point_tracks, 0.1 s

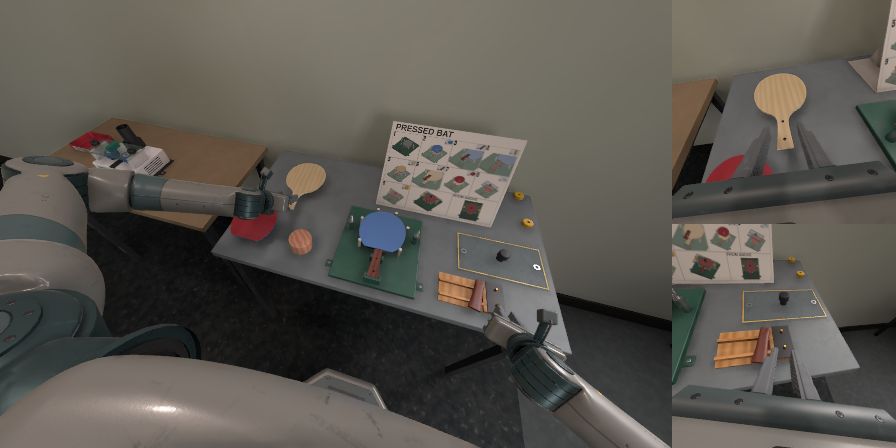R 446 238 644, 39 -7 92, 84 43 -33, 22. L -175 -100 880, 22 -18 96, 96 22 -18, 49. Base. Camera 1565, 0 -61 -79
0: (517.4, 335.5, 0.534)
1: (495.6, 308.8, 0.651)
2: (512.8, 317.7, 0.637)
10: (270.7, 198.1, 0.765)
11: (295.4, 197.3, 0.874)
12: (277.7, 193.5, 0.886)
base: (0.000, 0.000, 0.000)

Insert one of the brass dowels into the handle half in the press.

0: (518.8, 336.0, 0.534)
1: (497.0, 309.3, 0.651)
2: (514.2, 318.2, 0.636)
10: (270.7, 198.2, 0.765)
11: (295.4, 197.4, 0.874)
12: (277.7, 193.6, 0.887)
